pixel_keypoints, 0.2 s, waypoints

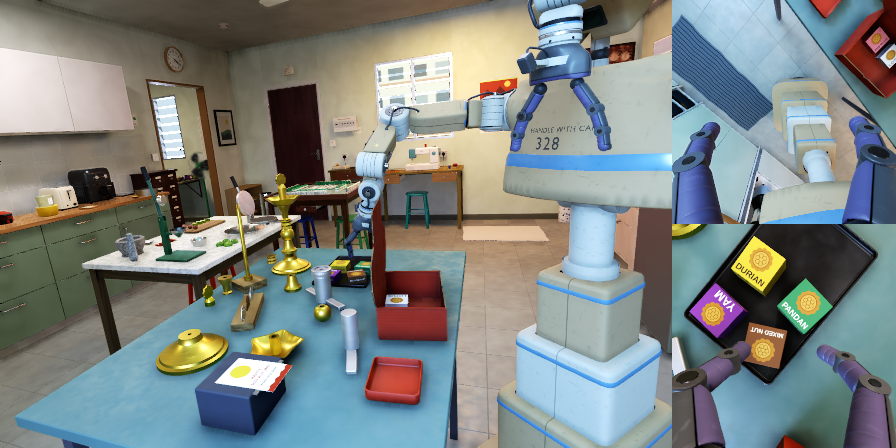R 88 91 1249, -6 84 55, 95 -11 29, 67, tips 0 -42 146, 0 41 147. L 363 -134 635, 9 97 23, -49 -16 86, 126, tips 0 75 146, 0 -74 147. Base. Camera 1277, -9 -97 -23

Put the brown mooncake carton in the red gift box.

R519504488504550499532544491t500500500i500501500 L720262501678379500765375500 B500500500
